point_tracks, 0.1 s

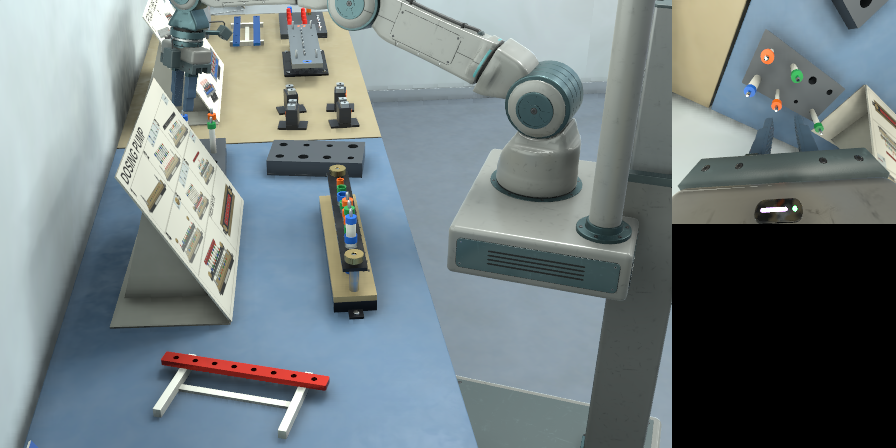R -315 -248 1906, -13 92 36, 69 34 -64, 30. Base. Camera 844, -1 -88 -48
0: (185.8, 43.7, 1.863)
1: (174.5, 98.8, 1.922)
2: (188.7, 105.1, 1.890)
base: (0.000, 0.000, 0.000)

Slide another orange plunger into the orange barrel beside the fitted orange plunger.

0: (183.8, 52.4, 1.880)
1: (172.3, 106.5, 1.939)
2: (185.9, 113.1, 1.906)
